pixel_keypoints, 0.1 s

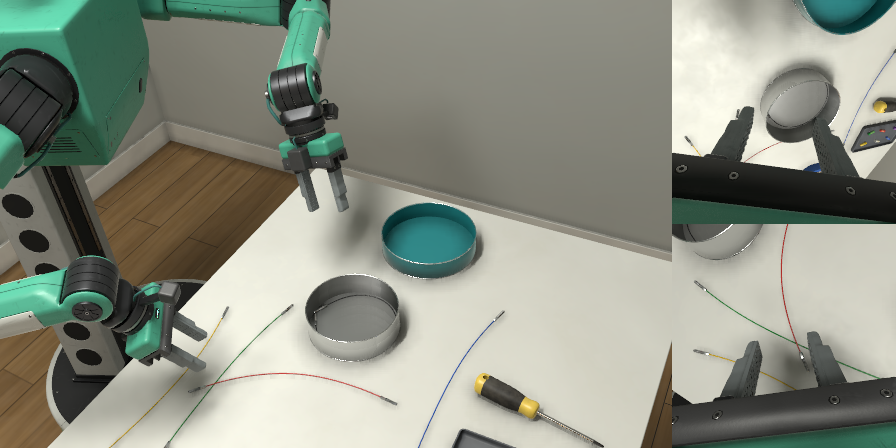R -219 197 1138, 59 51 62, 9 73 -68, 47. L -16 -35 1266, 26 92 31, 75 1 -66, 59. Camera 1706, -9 -77 -64

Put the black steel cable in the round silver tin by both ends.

R296655506351677509356724506 L472371500
